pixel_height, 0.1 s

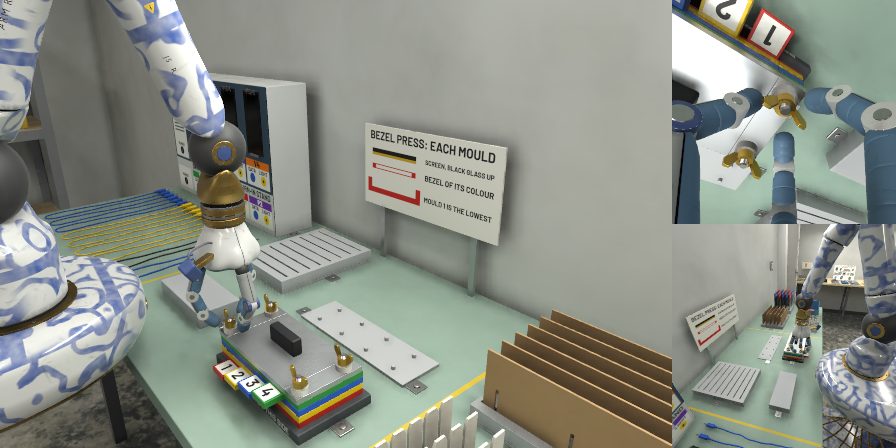R -161 392 662, -1 100 0, -66 -1 75, 36, tips 0 -26 146, 23 13 146, -23 13 146. Base. Camera 473, -1 35 94, 100 2 0

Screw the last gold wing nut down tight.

R232316079500500500501t500500500i500500500m500500500 B500500500
